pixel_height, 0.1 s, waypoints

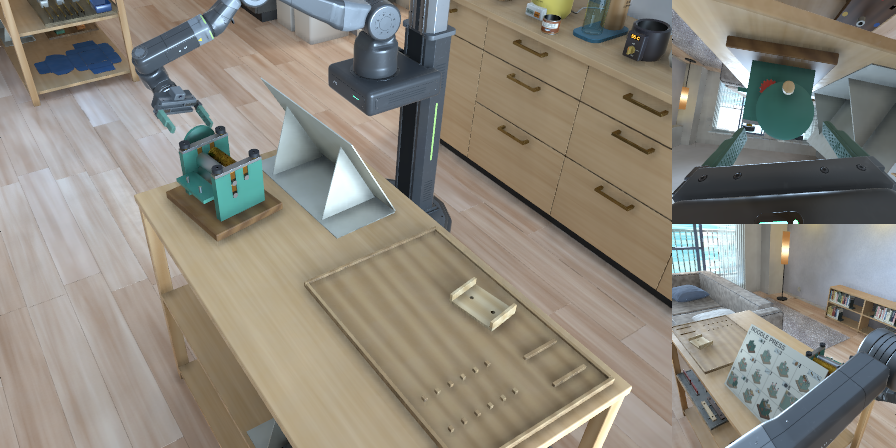R -398 917 1571, 58 32 -75, 71 25 66, 109. Base. Camera 1073, 0 63 78, 100 0 0

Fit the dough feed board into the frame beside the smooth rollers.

R205112206512492511500 B500500500
